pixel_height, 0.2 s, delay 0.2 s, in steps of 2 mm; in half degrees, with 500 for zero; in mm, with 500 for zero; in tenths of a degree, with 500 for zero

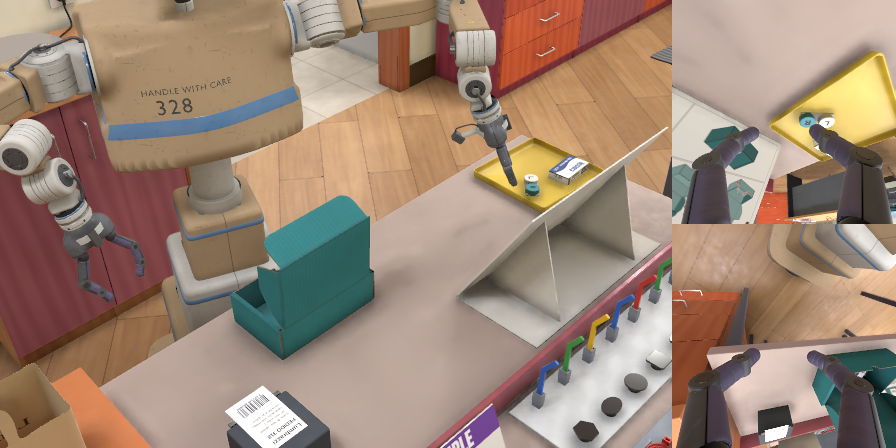R -440 930 1097, 34 94 -4, 70 -23 68, 54, tips 0 -36 146, 0 35 147. L 330 950 1443, 38 93 -1, 2 0 100, 58, tips 0 38 146, 0 -37 146. Base. Camera 1846, -3 60 80, 100 5 0

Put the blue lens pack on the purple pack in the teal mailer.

R122281458500500500499t500500500i500500501 L545154446501439499501t500500500i500499500 B500500500
